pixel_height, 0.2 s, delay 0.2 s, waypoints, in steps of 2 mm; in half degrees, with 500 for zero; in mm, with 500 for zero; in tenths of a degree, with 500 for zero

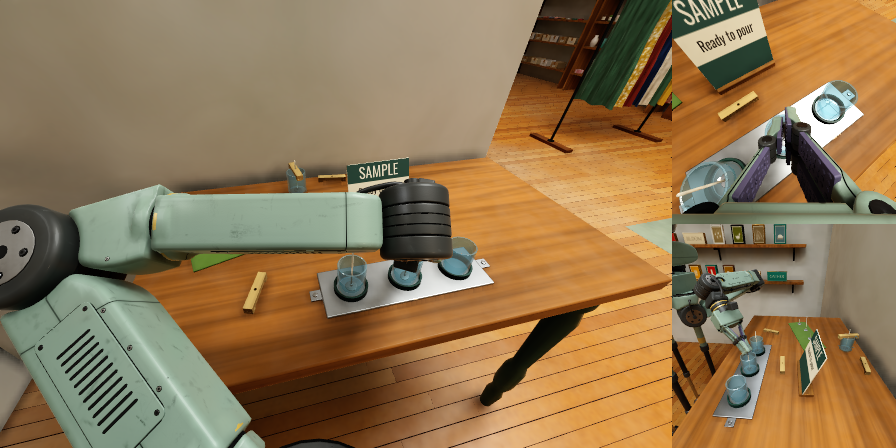R 140 346 367, 26 72 65, 93 0 -37, 2. Base. Camera 1289, 0 63 78, 100 0 0

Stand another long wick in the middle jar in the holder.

R411244471500499500524 B500500500
